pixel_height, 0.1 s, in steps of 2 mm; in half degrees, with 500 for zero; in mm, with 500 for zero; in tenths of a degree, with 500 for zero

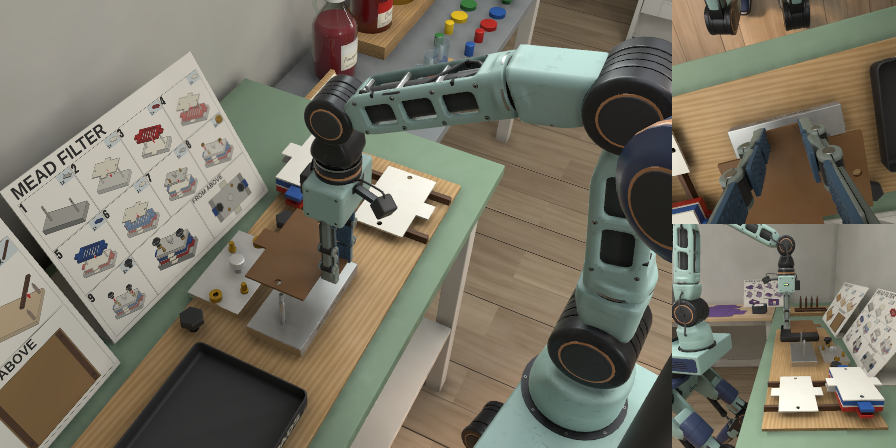R 7 864 745, 0 100 -1, -45 -1 -89, 35. Base. Camera 1824, 0 73 69, 100 -1 0

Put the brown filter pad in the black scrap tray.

R326273481500500500465
